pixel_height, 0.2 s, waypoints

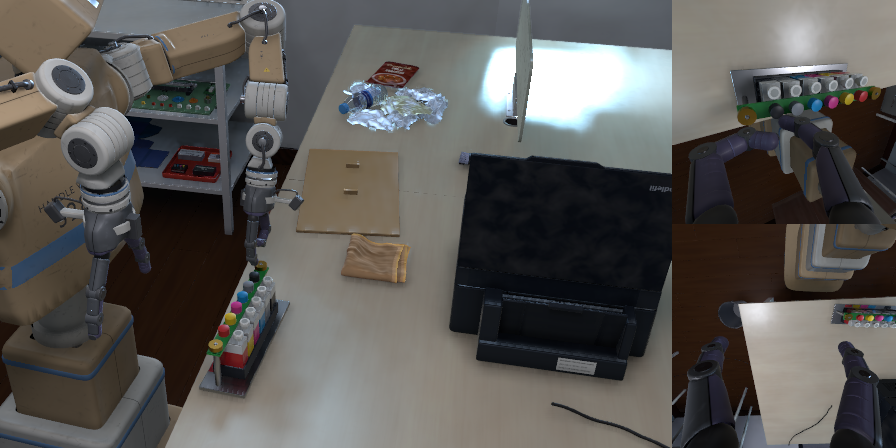R -279 708 901, 0 100 0, 25 0 97, 126, tips 0 -74 146, 0 74 147. L -139 947 1326, -8 94 -33, -23 -34 -91, 0, tips 0 2 145, 0 -13 111. Base. Camera 1094, 1 55 84, 100 -2 0

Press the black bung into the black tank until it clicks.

Rt500500500i500500500 L254260141t500499500i500500498
